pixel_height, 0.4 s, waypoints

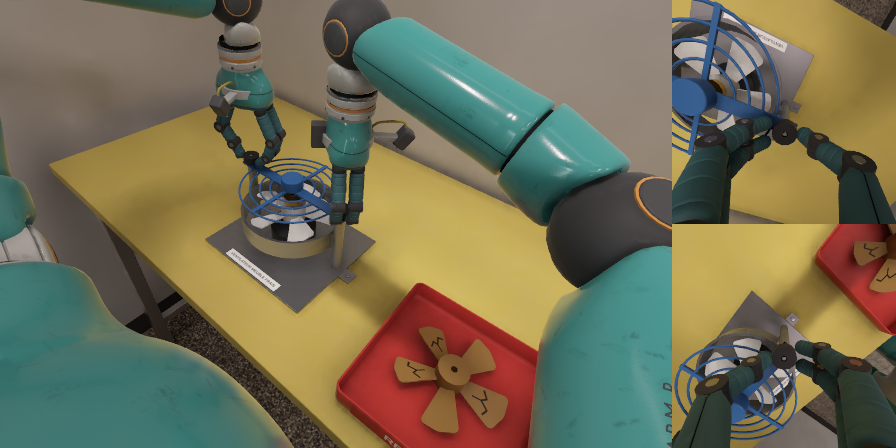R 30 346 412, 0 100 0, 8 0 -100, 24, tips 0 -21 146, 12 20 147, -12 20 147. L -122 346 541, 0 100 1, -94 0 33, 27, tips 0 23 145, 12 -21 146, -12 -22 146. Base. Camera 488, 4 68 73, 100 -7 0

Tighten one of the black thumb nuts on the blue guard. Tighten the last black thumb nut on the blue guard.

R340205142500500500491t500507497i500493499m500490498 L251152142500500500493t500501500i500508500m500508500
